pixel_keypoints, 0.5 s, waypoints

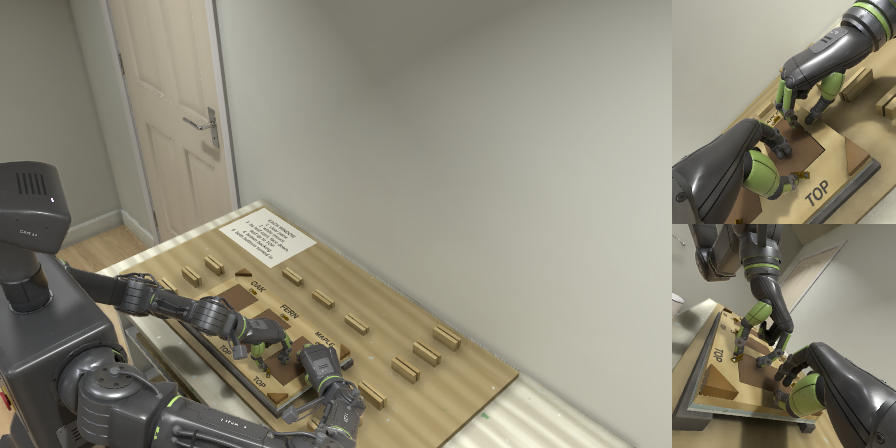R -67 325 1397, -20 31 93, -28 -93 25, 11, tips 15 34 124, 24 60 126, 6 60 125, -10 40 66, -21 39 59. L -141 315 1419, 11 79 60, -86 38 -34, 29, tips 15 -22 125, 24 -66 125, 6 -66 126, -10 -40 66, -22 -39 60. Base. Camera 1977, -2 -82 -57

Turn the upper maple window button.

R479705501472726500468702502t500495501i500500500m500501500r500500500l500500500 L438651499441709501452700497t500491498i500500500m500500500r500500500l500500500 B500500500
